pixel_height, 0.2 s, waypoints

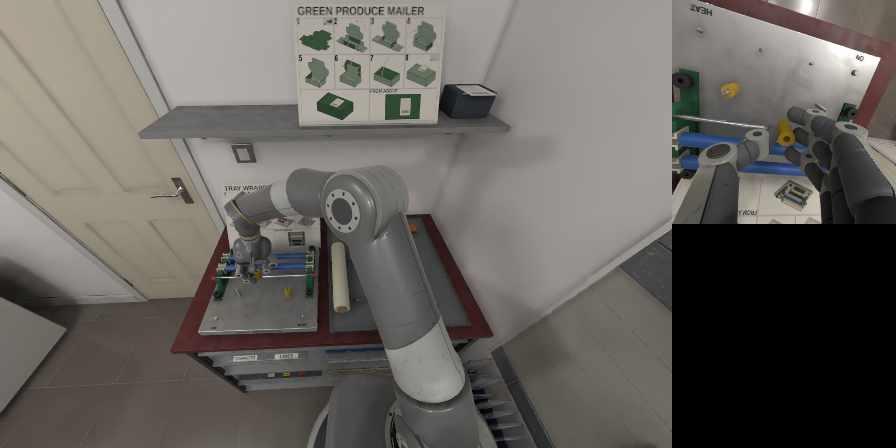R -275 666 452, -12 99 -2, -97 -12 -20, 17, tips 0 -19 175, 30 13 176, 0 21 179, -30 12 176. Base. Camera 816, 0 69 72, 100 0 0

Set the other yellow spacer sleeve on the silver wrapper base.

R243276146500500501485t500507498i500500500m500487496r500500500 B500500500
